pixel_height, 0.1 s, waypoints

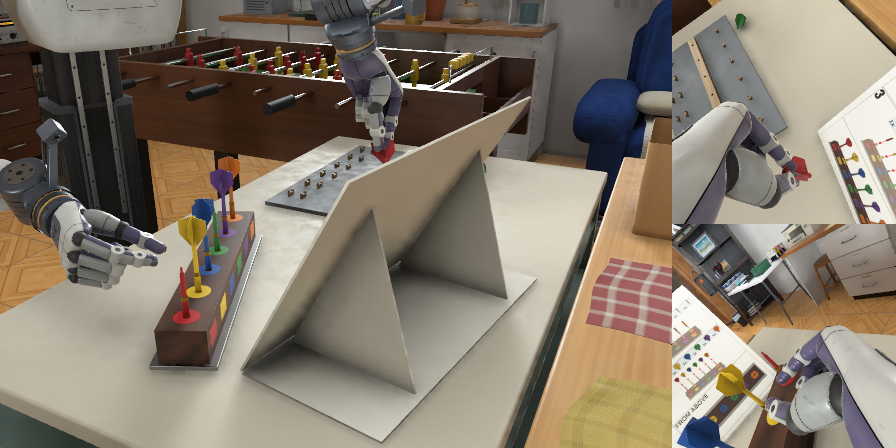R -230 342 707, 96 28 -4, -4 0 -100, 7, tips 15 31 124, 15 63 126, 7 43 74, -10 40 66, -22 39 59. L 71 267 925, 1 92 -38, -48 -33 -81, 0, tips 14 -34 124, 17 -48 125, 6 -46 63, -10 -43 56, -22 -42 51. Base. Camera 448, 0 40 92, 100 0 0

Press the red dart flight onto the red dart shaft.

R149252106500499499501t500500500i500500500m500500499r500500500l500500500 L357150183507448508501t507486496i503514494m500500500r500500500l501500500 B500500500
